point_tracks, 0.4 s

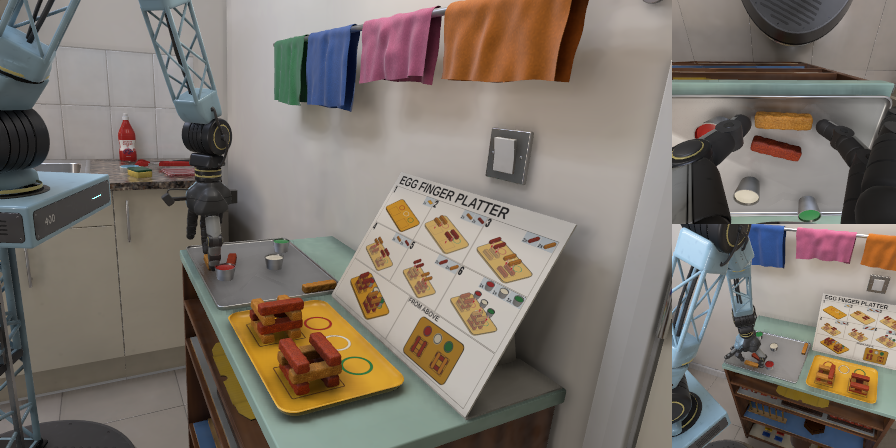R -300 69 1119, -5 96 28, -40 -28 88, 83, tips 0 -54 176, 30 122 159, 0 52 178, -30 125 157. Camera 1277, 5 -96 -27
0: (208.0, 203.1, 1.086)
1: (212.9, 259.3, 1.074)
2: (205.9, 245.1, 1.164)
3: (0.000, -0.054, 0.176)
4: (0.030, 0.122, 0.159)
5: (0.000, 0.052, 0.178)
6: (-0.030, 0.125, 0.157)

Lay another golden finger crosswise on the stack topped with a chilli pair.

0: (208.0, 204.6, 1.087)
1: (212.9, 260.8, 1.075)
2: (205.8, 246.4, 1.165)
3: (0.000, -0.055, 0.176)
4: (0.030, 0.125, 0.157)
